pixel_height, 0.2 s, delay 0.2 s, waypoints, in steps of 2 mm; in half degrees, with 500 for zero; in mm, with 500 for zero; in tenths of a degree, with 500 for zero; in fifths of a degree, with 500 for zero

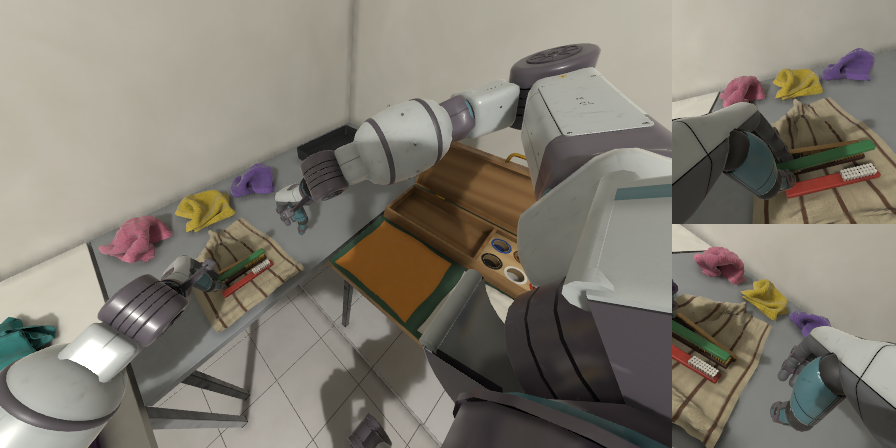R -122 500 448, -1 100 0, -71 0 70, 35, tips 22 30 153, 30 86 155, 6 86 154. L -324 549 286, 22 94 28, 77 1 -64, 11, tips 22 -41 154, 30 -72 155, 5 -73 155. Base. Head -45 48. Camera 1407, 0 74 67, 100 0 0

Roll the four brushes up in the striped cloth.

R294223453500499500501t500499501 L216280426500500500489t501483495i499511496m501505498 B500500500
